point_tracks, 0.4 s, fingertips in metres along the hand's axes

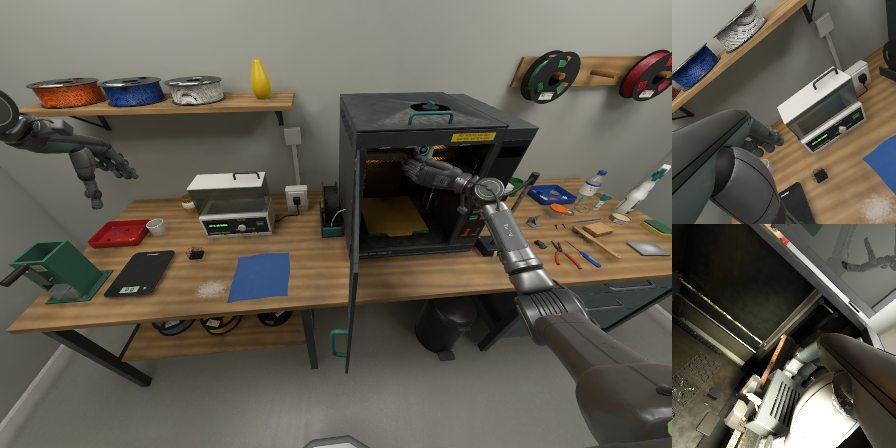R 292 -216 812, -10 -70 70, -99 7 -8, 70, tips 18 12 148, 25 99 149, 5 100 150, -14 99 145, -32 92 130. L -552 -92 578, 0 76 65, 9 65 -76, 114, tips 18 13 147, 25 -124 148, 5 -124 149, -15 -125 145, -33 -123 122. Camera 769, 0 -76 -65
0: (431.8, 181.1, 0.728)
1: (430.5, 160.8, 0.816)
2: (405.8, 162.1, 0.809)
3 thumb: (0.018, 0.012, 0.148)
4 index: (0.025, 0.099, 0.149)
5 middle: (0.005, 0.100, 0.150)
6 ring: (-0.014, 0.099, 0.145)
7 little: (-0.032, 0.092, 0.130)
10: (79.4, 138.2, 0.500)
11: (95.4, 201.7, 0.527)
12: (129.5, 173.1, 0.629)
13 thumb: (0.018, 0.013, 0.147)
14 index: (0.025, -0.124, 0.148)
15 middle: (0.005, -0.124, 0.149)
16 ring: (-0.015, -0.125, 0.145)
17 little: (-0.033, -0.123, 0.122)

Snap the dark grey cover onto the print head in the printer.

0: (437.6, 189.1, 0.697)
1: (437.3, 167.1, 0.786)
2: (408.1, 168.7, 0.778)
3 thumb: (0.018, 0.005, 0.148)
4 index: (0.025, 0.108, 0.149)
5 middle: (0.005, 0.108, 0.149)
6 ring: (-0.014, 0.108, 0.145)
7 little: (-0.032, 0.103, 0.130)
10: (80.3, 138.4, 0.501)
11: (96.2, 201.6, 0.529)
12: (130.1, 173.1, 0.630)
